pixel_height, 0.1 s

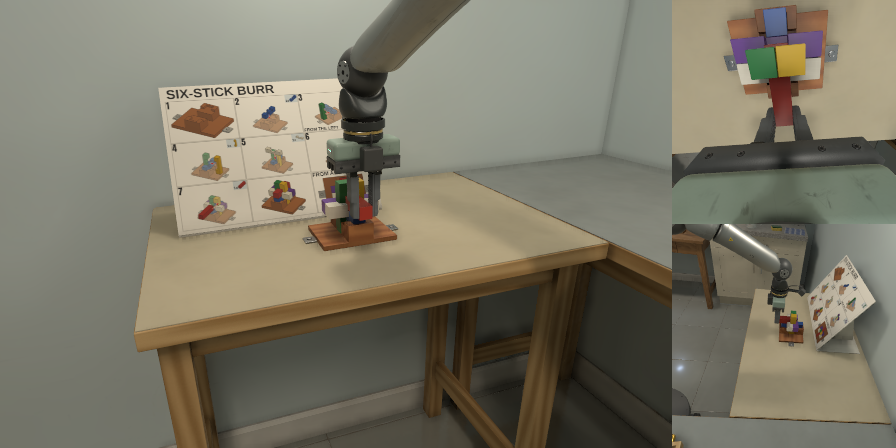R 40 262 731, 0 100 0, 95 0 31, 23. Camera 335, -1 37 93, 100 3 0

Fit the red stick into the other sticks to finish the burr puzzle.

R362207074500500500490
